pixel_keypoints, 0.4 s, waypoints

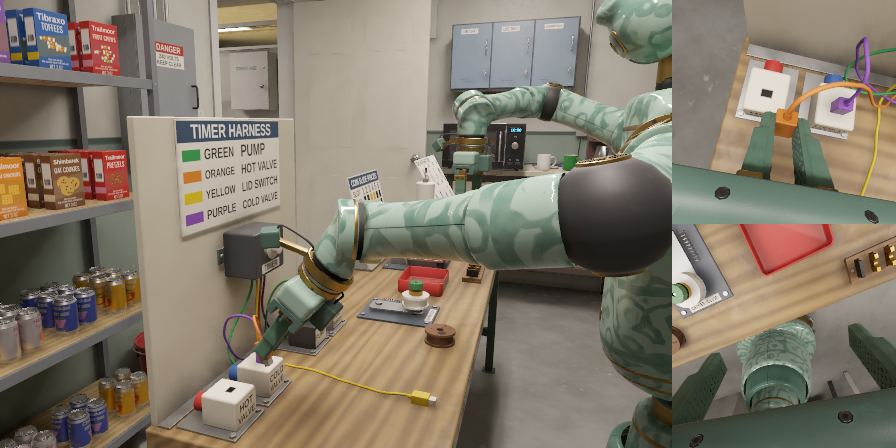R 305 -46 1152, 0 98 20, 52 -17 84, 110. L -91 164 682, -57 75 35, 35 -16 92, 17. Camera 1192, 0 -98 -20

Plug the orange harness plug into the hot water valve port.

R633391500621475500638463500 L469649480406699477398708500
